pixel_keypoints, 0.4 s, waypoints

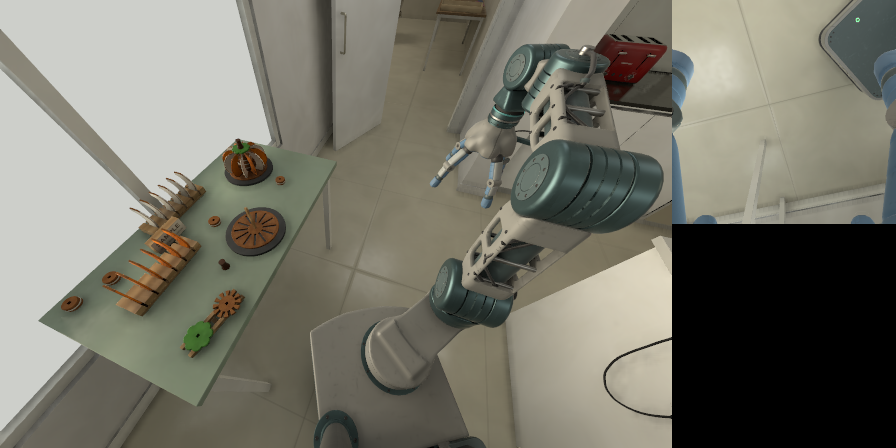R 361 -127 616, 0 60 80, -98 15 -11, 160, tips 0 -93 158, 93 0 158, 0 93 158, -93 0 158. Base. Camera 725, 0 -60 -80

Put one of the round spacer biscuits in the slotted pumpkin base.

R653371499659424499599436499 B525501552
